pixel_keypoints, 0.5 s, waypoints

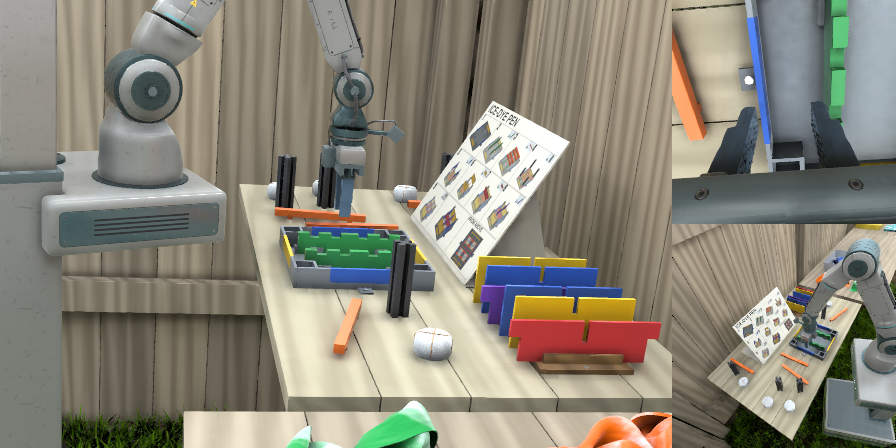R 12 -32 1773, -8 96 28, 17 29 -94, 40. Base. Camera 544, 8 -96 -28

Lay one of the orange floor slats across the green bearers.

R492383556484467554489479556 B500500500
